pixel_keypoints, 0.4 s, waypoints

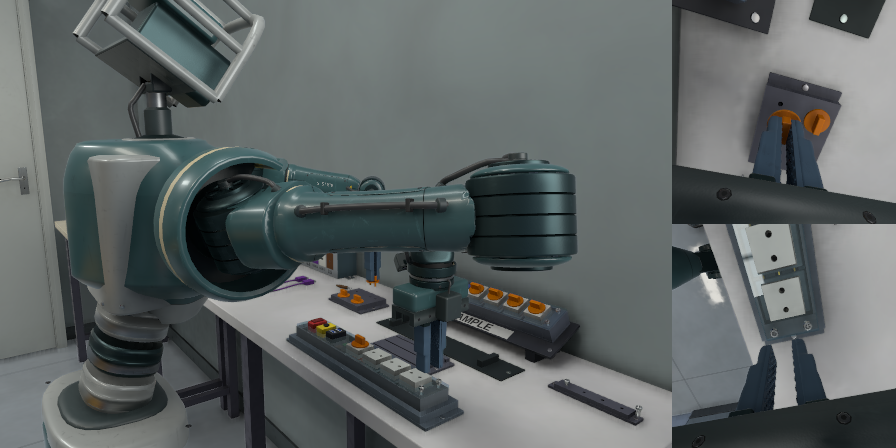R 139 203 780, 2 98 19, 82 -12 56, 17. L 90 124 1279, 2 98 18, -80 13 -59, 7. Base. Camera 1288, -1 -98 -18

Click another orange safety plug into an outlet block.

R659572493 L535478433532557436539555433
